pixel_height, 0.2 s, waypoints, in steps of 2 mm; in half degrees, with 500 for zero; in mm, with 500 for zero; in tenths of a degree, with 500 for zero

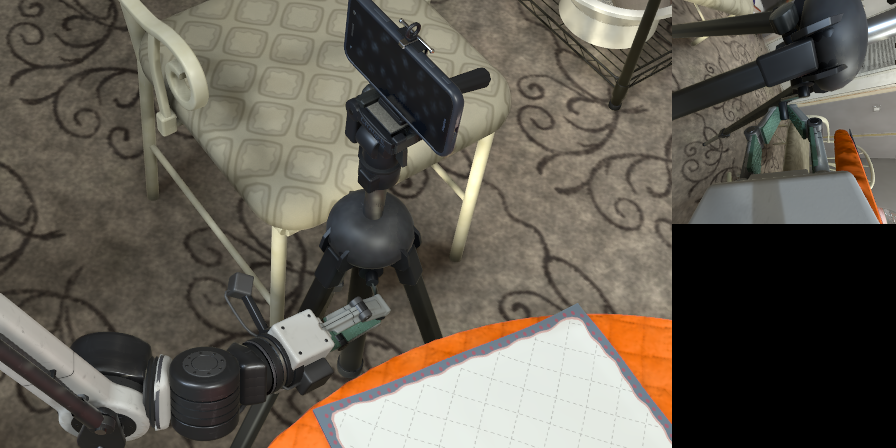R 110 1128 696, 75 29 60, 33 -94 3, 14. Base. Camera 1845, 5 81 59, 100 -6 0

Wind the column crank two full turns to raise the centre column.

R381311360503500464487 B500500500
